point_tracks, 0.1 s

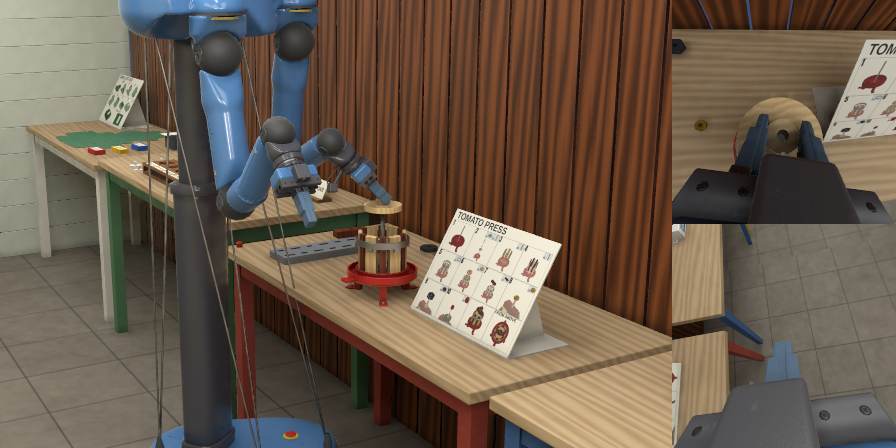R -56 -9 2177, 33 87 -38, -88 13 -47, 0. L 133 -76 2841, 67 66 35, 25 24 -94, 36. Base. Camera 1673, 0 -97 -25
0: (291.4, 171.4, 2.222)
1: (313.1, 218.3, 2.181)
2: (304.8, 219.5, 2.172)
10: (354.2, 166.6, 2.799)
11: (385.6, 198.1, 2.815)
12: (379.7, 193.6, 2.867)
base: (0.000, 0.000, 0.000)

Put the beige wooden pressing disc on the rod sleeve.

0: (291.5, 171.5, 2.222)
1: (313.2, 218.4, 2.181)
2: (304.9, 219.6, 2.172)
10: (354.2, 172.8, 2.804)
11: (383.6, 202.6, 2.837)
12: (381.5, 201.0, 2.856)
